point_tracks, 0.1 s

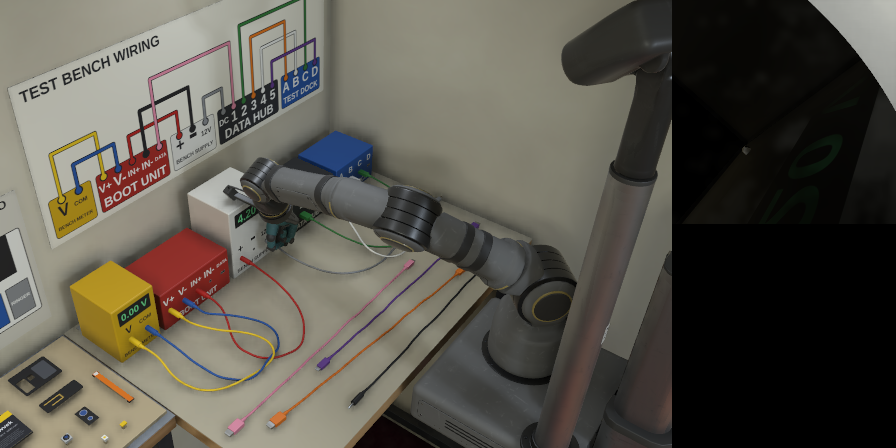R -117 52 1513, -22 86 46, 60 -25 76, 0, tips 14 34 90, 16 45 91, 5 37 53. Base. Camera 995, 2 -80 -61
0: (288.0, 196.4, 1.459)
1: (273.1, 250.6, 1.506)
2: (279.7, 247.9, 1.521)
3: (0.014, 0.034, 0.090)
4: (0.016, 0.045, 0.091)
5: (0.005, 0.037, 0.053)
base: (0.000, 0.000, 0.000)

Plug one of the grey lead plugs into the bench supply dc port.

0: (284.4, 194.8, 1.460)
1: (269.3, 248.8, 1.508)
2: (276.0, 246.2, 1.523)
3: (0.019, 0.055, 0.073)
4: (0.021, 0.025, 0.075)
